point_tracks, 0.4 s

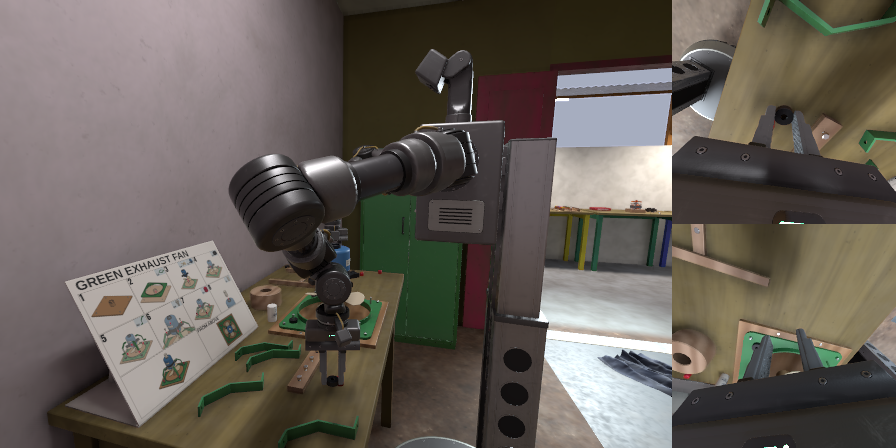R -12 138 1270, 2 100 6, 97 -3 26, 34. L -7 326 685, 0 99 15, -100 0 -1, 25. Base. Camera 459, 0 -99 -14
0: (331.3, 227.7, 1.262)
1: (325.2, 258.4, 1.263)
2: (338.5, 257.6, 1.276)
10: (331.6, 322.8, 0.668)
11: (321.1, 376.1, 0.685)
12: (342.0, 375.9, 0.686)
base: (0.000, 0.000, 0.000)

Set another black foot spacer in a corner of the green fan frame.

0: (331.3, 227.7, 1.263)
1: (325.2, 258.5, 1.264)
2: (338.4, 257.6, 1.277)
10: (343.1, 295.0, 0.753)
11: (338.7, 343.4, 0.769)
12: (347.2, 342.9, 0.771)
